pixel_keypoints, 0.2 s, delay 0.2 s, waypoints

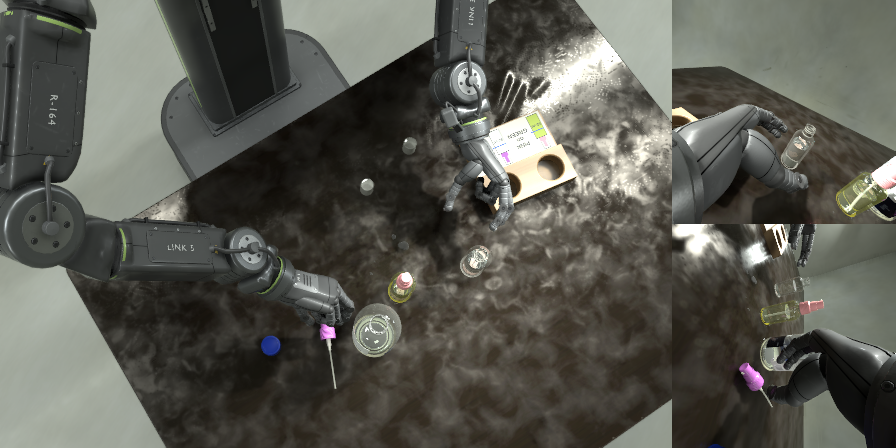R -18 144 1224, 14 70 70, 99 -15 -6, 31, tips 13 17 104, 20 61 105, 5 61 105, -9 34 55, -18 33 50. L 213 -15 1245, -35 91 23, -92 -38 9, 62, tips 13 -1 104, 19 -76 105, 5 -76 105, -8 -34 55, -18 -33 48. Base. Camera 1287, 0 -24 -97

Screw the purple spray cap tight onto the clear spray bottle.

R474561502470642501506634501t500500500m500501500r500500499l500500499 L682396505626487504677519503t500500500i500500500m500500500r500500500l500500502 B500501500
